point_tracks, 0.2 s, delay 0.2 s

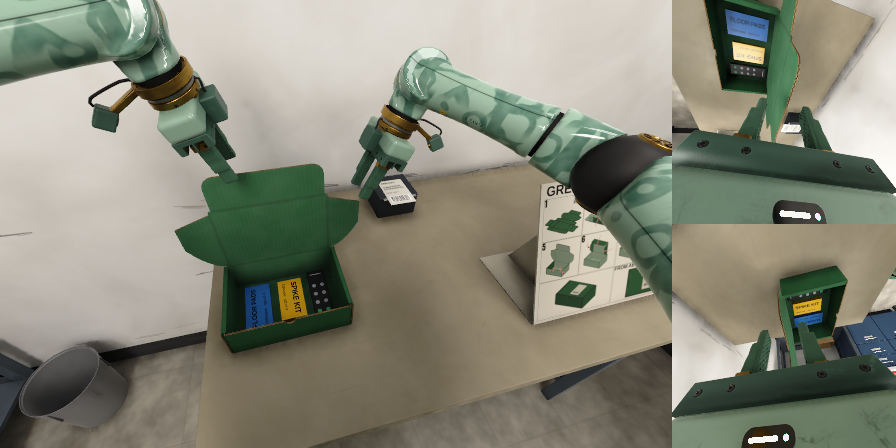R 51 -76 559, -41 74 54, 26 66 -70, 39. L -174 -97 448, 20 52 83, -26 -79 56, 46. Base. Camera 569, 0 -73 -68
0: (391.8, 130.1, 0.494)
1: (356.0, 176.9, 0.580)
2: (365.6, 193.6, 0.538)
10: (176.0, 94.9, 0.348)
11: (225.7, 149.2, 0.466)
12: (227.3, 176.6, 0.429)
base: (0.000, 0.000, 0.000)

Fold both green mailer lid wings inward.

0: (391.8, 130.2, 0.495)
1: (356.0, 176.9, 0.580)
2: (365.6, 193.6, 0.539)
10: (193.7, 121.6, 0.374)
11: (237.0, 172.6, 0.483)
12: (238.3, 187.7, 0.463)
